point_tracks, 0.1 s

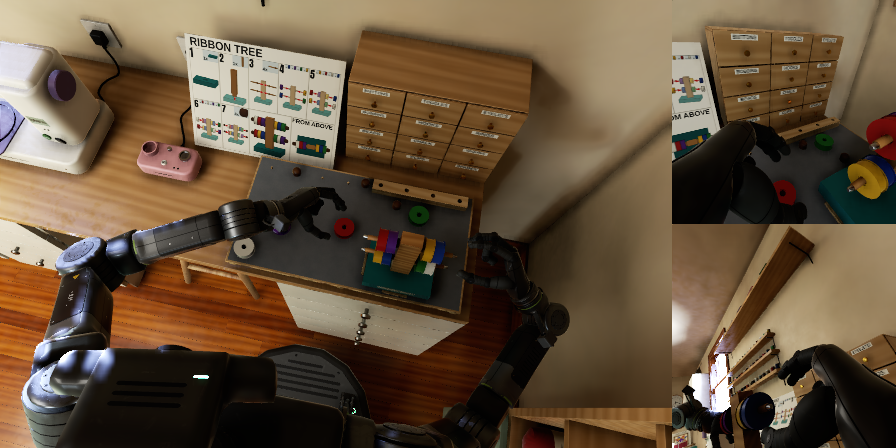R 271 71 889, -97 -23 10, 16 -87 -47, 58, tips 15 10 124, 23 83 126, 6 83 125, -10 40 66, -21 39 60. L -8 -8 982, 65 46 60, -42 88 -22, 58, tips 15 -10 124, 24 -83 126, 6 -83 126, -10 -40 66, -22 -40 59. Base. Camera 1059, 0 -39 -92
0: (528.1, 272.0, 0.878)
1: (462.7, 273.8, 0.908)
2: (474.2, 241.7, 0.871)
3: (0.015, 0.010, 0.124)
4: (0.023, 0.083, 0.126)
5: (0.006, 0.083, 0.125)
6: (-0.010, 0.040, 0.066)
7: (-0.021, 0.039, 0.060)
10: (293.4, 192.6, 0.910)
11: (324.1, 234.9, 0.973)
12: (338.6, 204.3, 0.991)
13: (0.015, -0.010, 0.124)
14: (0.024, -0.083, 0.126)
15: (0.006, -0.083, 0.126)
16: (-0.010, -0.040, 0.066)
17: (-0.022, -0.040, 0.059)
base: (0.000, 0.000, 0.000)

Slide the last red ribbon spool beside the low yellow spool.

0: (528.1, 272.1, 0.878)
1: (462.7, 273.9, 0.908)
2: (474.2, 241.7, 0.871)
10: (305.9, 190.5, 0.915)
11: (327.5, 233.0, 0.991)
12: (343.0, 203.8, 1.010)
13: (0.015, -0.011, 0.124)
14: (0.024, -0.084, 0.126)
15: (0.006, -0.084, 0.126)
16: (-0.010, -0.040, 0.065)
17: (-0.021, -0.040, 0.059)
base: (0.000, 0.000, 0.001)
